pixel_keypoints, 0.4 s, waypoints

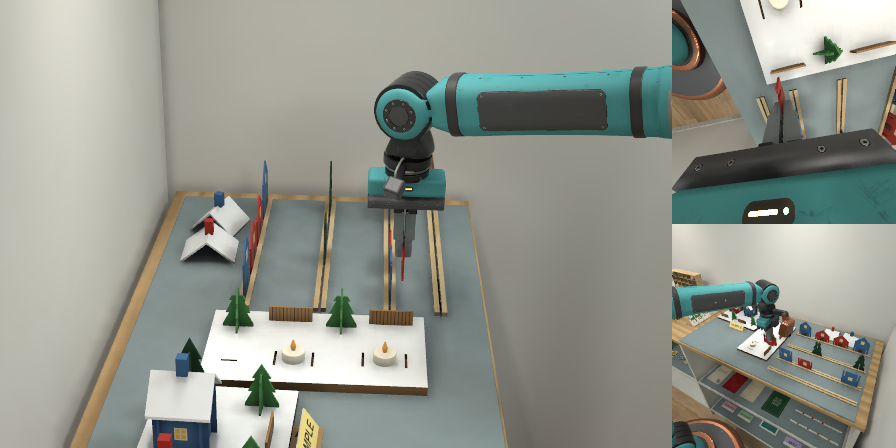R 101 35 1664, -2 90 44, -100 -4 3, 2. Base. Camera 893, 2 -90 -44

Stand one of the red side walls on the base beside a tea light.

R574491441576606443564605443
